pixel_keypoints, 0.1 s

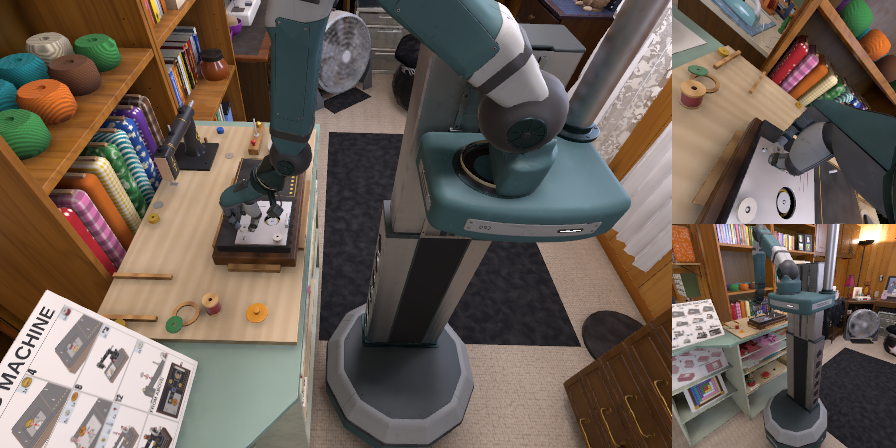R -204 4 820, -4 66 75, -98 -18 10, 7, tips 15 31 124, 16 61 125, 6 45 63. Base. Camera 1606, 2 -66 -75

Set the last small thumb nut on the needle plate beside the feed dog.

R398444498412505499403503498t501513496i502487496m500500500 B500500500
